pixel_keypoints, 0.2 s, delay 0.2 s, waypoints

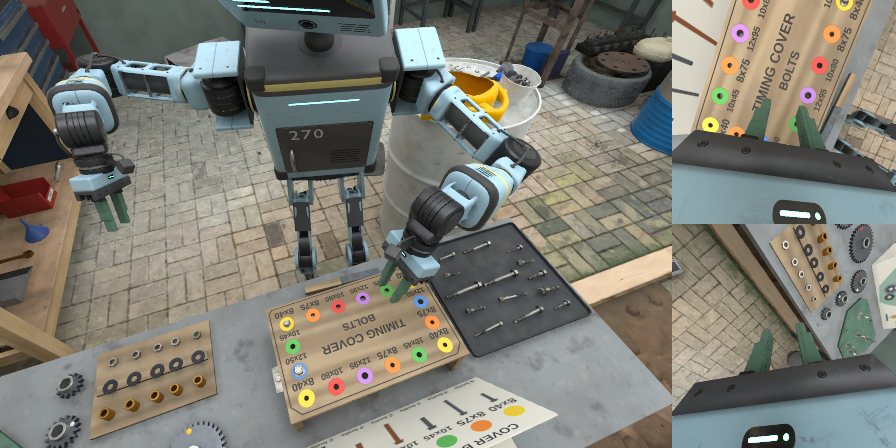R -501 -5 765, 7 90 42, -8 43 -90, 33. L 115 139 713, -33 78 53, -47 -62 63, 36. Base. Camera 838, -2 -64 -77

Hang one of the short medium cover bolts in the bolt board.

R262420498290489499274503500 L600527496570574508585603507 B500500500
